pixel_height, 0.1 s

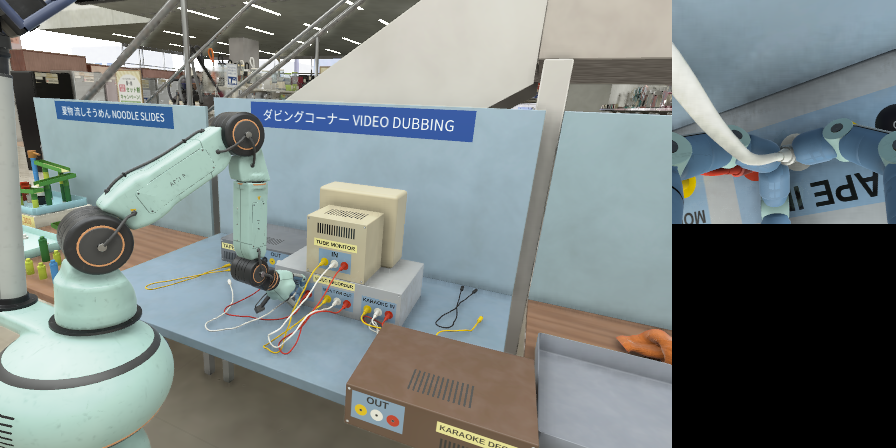R -96 577 1131, 45 59 67, -30 -60 74, 7, tips 0 -11 130, 14 6 133, -8 -2 129. Base. Camera 622, 1 29 96, 100 -4 0

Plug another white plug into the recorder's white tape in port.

R298292046501500499493t500503499i490496493m504504497 B500500500
